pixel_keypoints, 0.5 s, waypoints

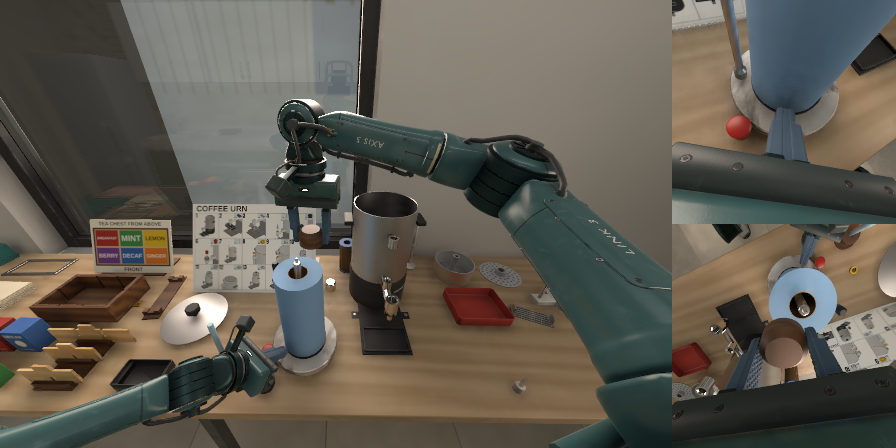R -49 24 449, 1 87 50, -99 -7 14, 48. L -132 306 534, 47 25 85, 79 31 -53, 0. Base. Camera 592, 0 -86 -50

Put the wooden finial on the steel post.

R456428560476511556448508552 L402712501448695498440685505 B500500500
